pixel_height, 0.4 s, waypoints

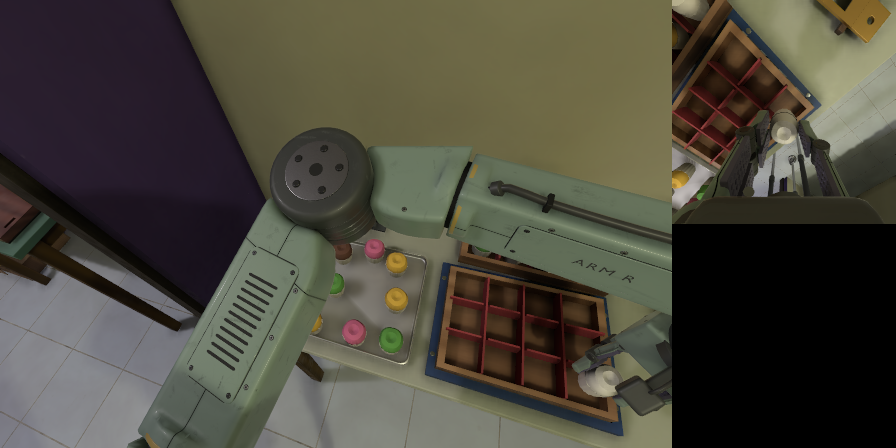R 295 481 66, -1 100 0, 45 1 -89, 37. Base. Camera 584, -10 82 56, 99 12 0

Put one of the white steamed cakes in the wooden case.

R595382057500499499499 B500500500
